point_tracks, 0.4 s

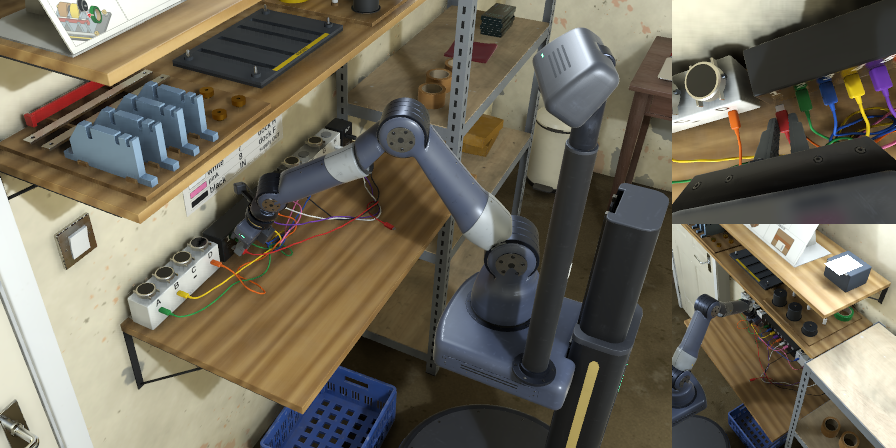R -226 57 1780, -39 56 73, 50 -53 68, 16. Base. Camera 2085, -1 -80 -60
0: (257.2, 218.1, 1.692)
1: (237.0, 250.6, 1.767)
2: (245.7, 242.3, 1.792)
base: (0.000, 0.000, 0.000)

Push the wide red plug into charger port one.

0: (256.7, 217.2, 1.695)
1: (238.2, 247.9, 1.774)
2: (243.0, 243.4, 1.788)
